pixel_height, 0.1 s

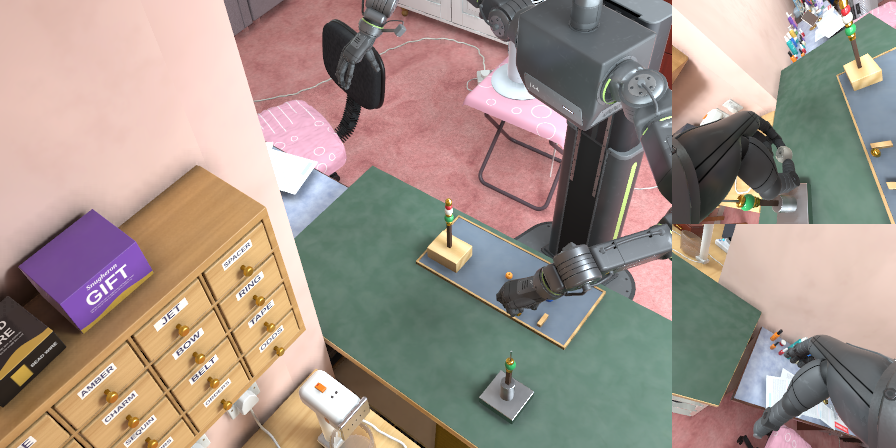R -90 1117 1450, 0 100 0, -84 0 -54, 81, tips 13 -10 103, 18 89 104, 3 90 105, -11 90 102, -24 88 86. L 206 1243 790, 0 100 1, 97 0 -23, 7, tips 15 -25 90, 15 -51 91, 6 -38 54, -9 -36 48, -18 -35 44. Base. Camera 1433, -11 76 65, 99 14 0

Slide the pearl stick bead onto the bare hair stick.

R360076316500500500500 L514326218499482500493t500496499i500504498m500500500r500500500l500500500 B500500500
